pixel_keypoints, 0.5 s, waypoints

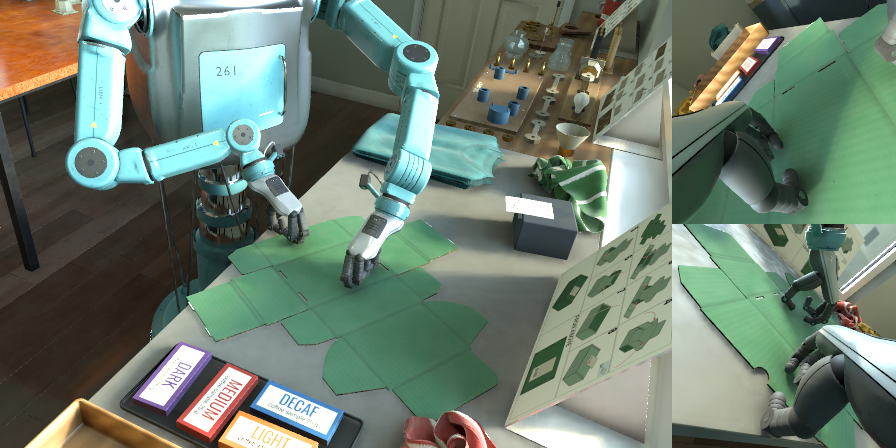R -100 33 1185, -1 87 49, 70 36 -62, 17, tips 17 24 106, 17 70 107, 6 44 74. L 44 107 1092, -8 84 54, 54 -41 73, 18, tips 17 -24 106, 17 -69 107, 6 -44 74. Base. Camera 688, 8 -83 -55

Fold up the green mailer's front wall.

R451450493447525495460536491t500499501i500500500m499500500 L527513510524585507517596515t500492498i501509497m500500496 B500500500
